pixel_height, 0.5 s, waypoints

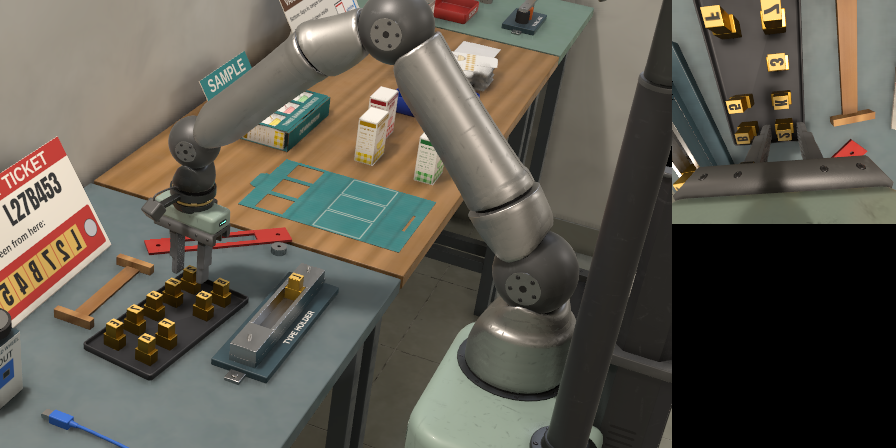R -132 961 1470, 0 100 0, -86 0 50, 36. Camera 1006, 5 50 86, 99 -10 0

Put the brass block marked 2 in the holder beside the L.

R189271040499499501464
